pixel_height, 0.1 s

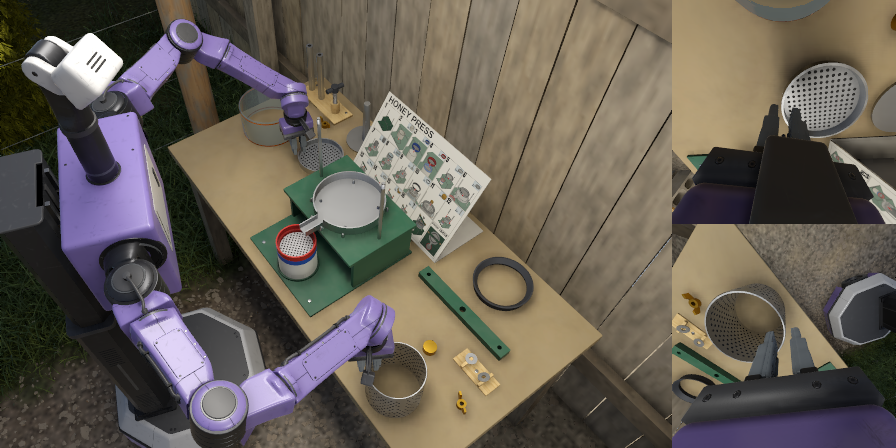R 56 1211 508, 0 100 0, -100 0 -9, 22. L -135 1316 1267, 0 100 0, 94 0 35, 18. Base. Camera 1394, -1 80 59, 100 1 0

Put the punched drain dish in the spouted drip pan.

R367362183 L298147078500500500500 B500500500
